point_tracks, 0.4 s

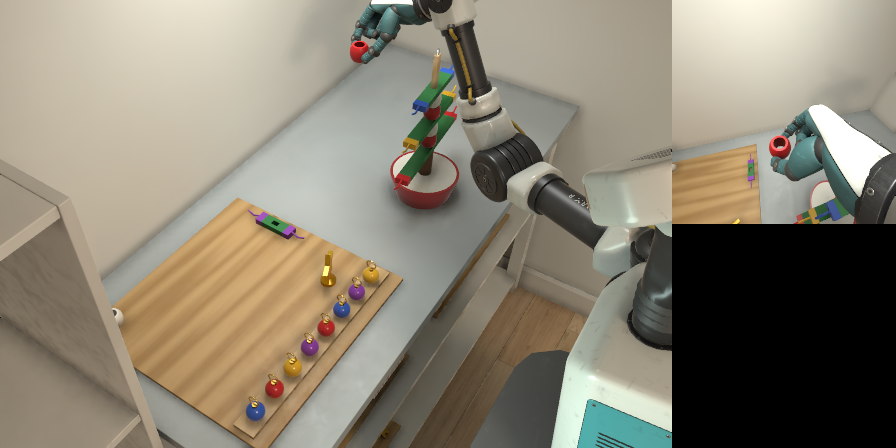R 47 -320 1266, -55 75 37, -43 -63 64, 19, tips 15 23 124, 14 69 125, 7 45 62, -10 42 56, -22 42 51. Base. Camera 1074, 0 -71 -70
0: (398.6, -7.9, 1.222)
1: (365.1, 54.0, 1.253)
2: (355.6, 44.1, 1.278)
3: (0.015, 0.023, 0.124)
4: (0.014, 0.069, 0.125)
5: (0.007, 0.045, 0.062)
6: (-0.010, 0.042, 0.056)
7: (-0.022, 0.042, 0.051)
base: (0.000, 0.000, 0.000)

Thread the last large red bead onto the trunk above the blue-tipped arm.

0: (398.2, -7.9, 1.220)
1: (362.8, 52.1, 1.257)
2: (357.1, 46.2, 1.272)
3: (0.016, 0.040, 0.120)
4: (0.017, 0.052, 0.121)
5: (0.007, 0.044, 0.063)
6: (-0.010, 0.042, 0.057)
7: (-0.021, 0.042, 0.051)
base: (-0.022, -0.042, -0.145)
